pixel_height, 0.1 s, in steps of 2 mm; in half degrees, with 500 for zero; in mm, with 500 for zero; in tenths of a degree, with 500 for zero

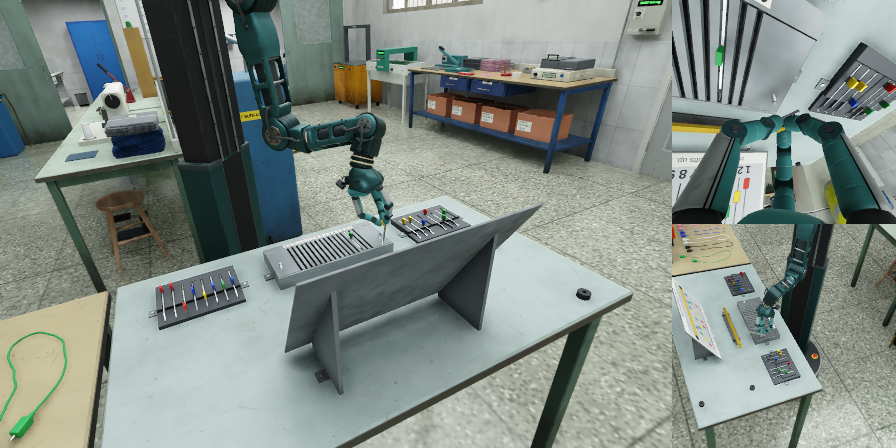R 97 463 863, 38 92 -10, 89 -33 32, 2, tips 0 -10 151, 7 4 151, -8 5 152. Base. Camera 1375, -3 48 88, 100 6 0

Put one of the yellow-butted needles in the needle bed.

R359220454494463521498t500506497i495497498m508493495 B500500500
